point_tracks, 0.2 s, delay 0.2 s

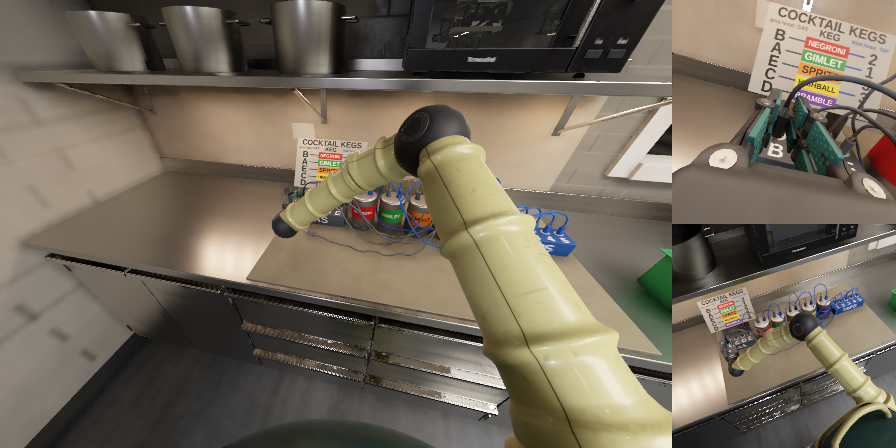R -132 -119 904, 11 -53 84, 99 13 -6, 18. Base. Camera 603, 0 -80 -60
0: (294.3, 207.5, 0.803)
1: (297.6, 193.0, 0.905)
2: (306.9, 194.1, 0.903)
base: (0.000, 0.000, 0.000)

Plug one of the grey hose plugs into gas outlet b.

0: (297.6, 206.9, 0.861)
1: (304.6, 192.0, 0.957)
2: (309.1, 192.5, 0.954)
base: (0.000, 0.000, 0.001)
